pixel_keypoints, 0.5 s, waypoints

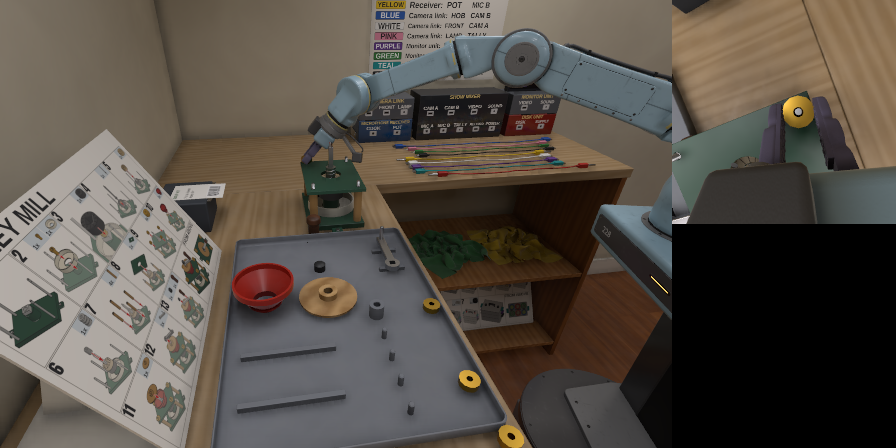R -70 -162 935, -62 66 42, 4 -51 86, 25. Camera 451, 0 -86 -50

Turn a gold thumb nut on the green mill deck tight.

R499346489468404503472396496
